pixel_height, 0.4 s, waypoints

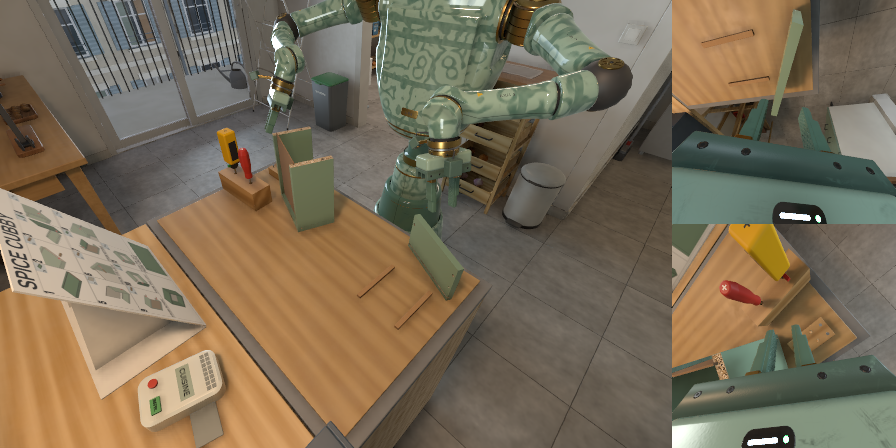R -218 483 969, -38 89 -26, -27 16 95, 22. L 245 481 581, 11 95 -30, 94 -1 33, 44. Base. Camera 704, 0 68 73, 100 1 0

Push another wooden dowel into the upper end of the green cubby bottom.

R283141141495452529500 L441203224 B500500500
